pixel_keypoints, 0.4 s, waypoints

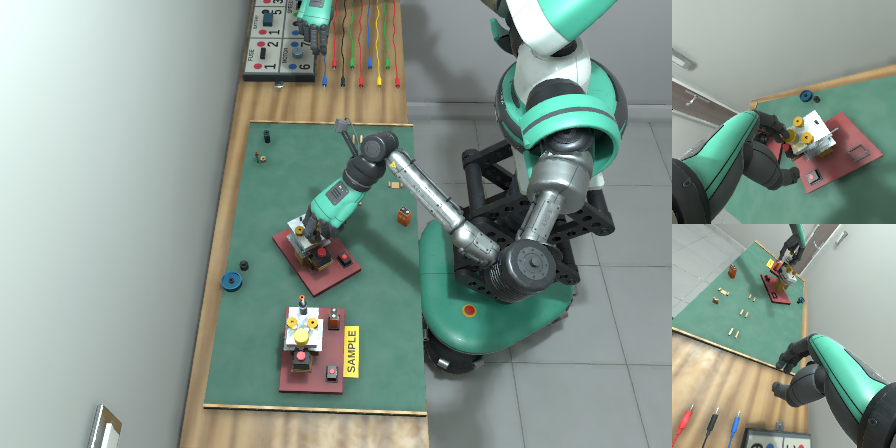R -33 -441 1473, 0 57 82, -25 80 -55, 19, tips 15 30 124, 24 64 125, 6 64 125, -10 40 66, -22 39 59. L -14 6 1206, 2 56 83, 84 -45 29, 48, tips 15 -15 125, 24 -77 125, 6 -78 125, -10 -40 66, -21 -39 59. Base. Camera 1157, 0 -57 -82

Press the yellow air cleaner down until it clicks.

R484171500487227498483239501t500500499i500500500m500500500r500501499l500500500 L489455507508495507478520507t500500500i500498501m500500500r500500500l500500500 B500500500
